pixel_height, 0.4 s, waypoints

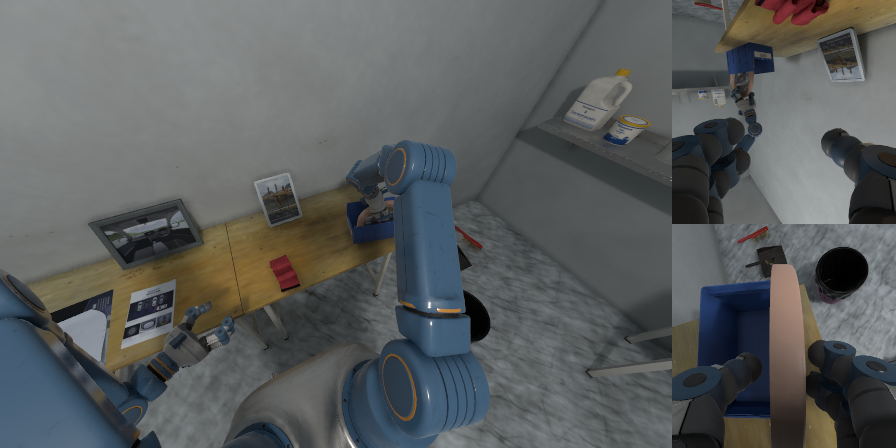R 178 620 616, 47 86 19, 12 15 -98, 35, tips 0 -29 116, 16 28 118, -15 28 117. L -317 605 199, 49 17 86, -87 0 49, 60, tips 0 42 116, 15 -40 117, -15 -40 117. Camera 838, 0 76 65, 100 0 0

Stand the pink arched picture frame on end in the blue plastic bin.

R380198278500500500525t500487500i500513500m500512500 L214317233500500500501t500500500i500501500m500500500
